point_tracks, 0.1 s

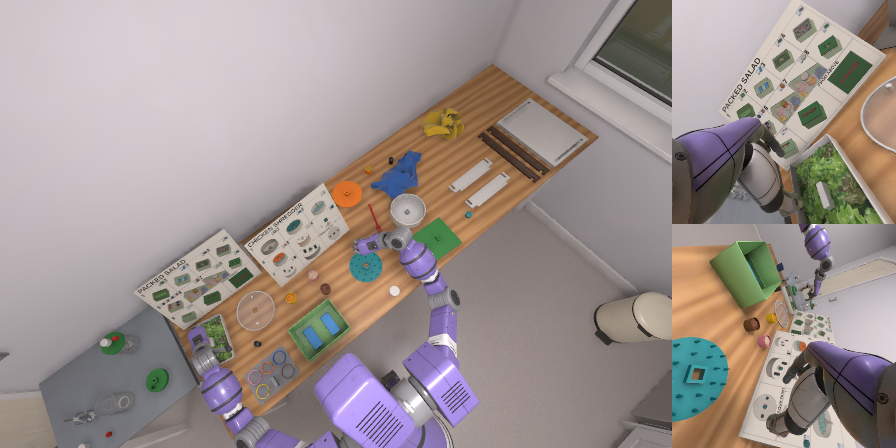R 107 81 1357, -20 -15 97, -88 45 -11, 32, tips 16 14 124, 15 79 126, 6 44 74, -10 40 66. L -533 460 1315, -23 42 88, 54 81 -24, 38, tips 15 -10 124, 15 -84 125, 6 -43 75, -10 -40 66. Base. Camera 1471, -9 -39 -92
0: (369.6, 249.1, 1.241)
1: (366.4, 239.6, 1.360)
2: (355.4, 245.4, 1.354)
3: (0.016, 0.014, 0.124)
4: (0.015, 0.079, 0.126)
5: (0.006, 0.044, 0.074)
6: (-0.010, 0.040, 0.066)
10: (198.8, 333.7, 1.210)
11: (205.9, 343.9, 1.308)
12: (199.5, 330.9, 1.322)
13: (0.015, -0.010, 0.124)
14: (0.015, -0.084, 0.125)
15: (0.006, -0.043, 0.075)
16: (-0.010, -0.040, 0.066)
base: (0.000, 0.000, 0.000)

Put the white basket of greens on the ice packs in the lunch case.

0: (369.6, 249.2, 1.241)
1: (366.3, 239.6, 1.360)
2: (355.3, 245.4, 1.354)
10: (205.2, 331.3, 1.248)
11: (208.0, 344.7, 1.336)
12: (203.1, 331.6, 1.355)
13: (0.015, -0.010, 0.125)
14: (0.015, -0.084, 0.126)
15: (0.006, -0.043, 0.074)
